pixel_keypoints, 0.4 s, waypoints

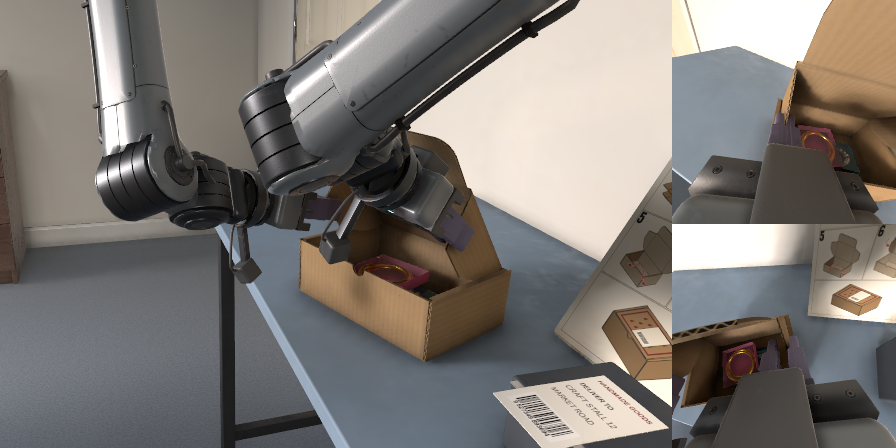R 130 9 703, 59 41 69, 62 32 -72, 16. L -9 -21 851, 69 7 72, 69 24 -68, 2. Base. Camera 382, 5 -94 -33

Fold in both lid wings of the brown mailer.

R550416461598488464620501467 L424464501497479502488475499 B500500500
